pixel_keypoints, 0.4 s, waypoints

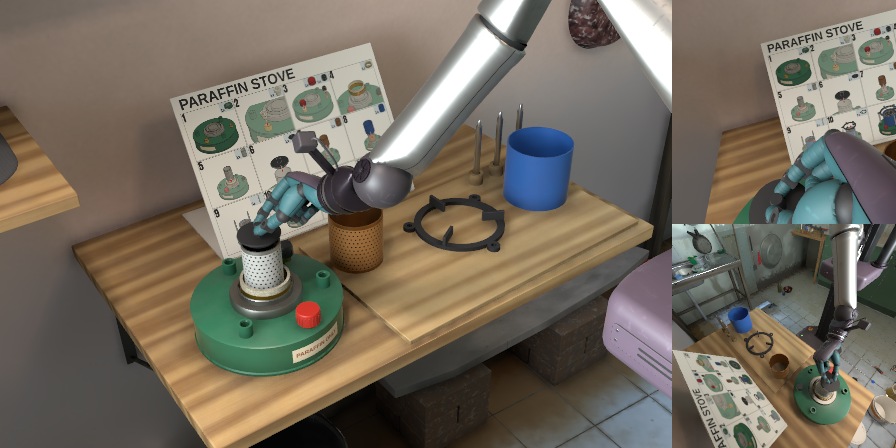R -110 1 1215, -71 63 32, -11 -55 83, 2, tips 15 35 124, 16 59 125, 7 45 63, -10 43 56, -22 42 50. Base. Camera 868, -4 -83 -56

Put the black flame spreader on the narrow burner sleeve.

R483432506426514507426505504t501510497i502490497m500499500r500500500l500500500 B500500500
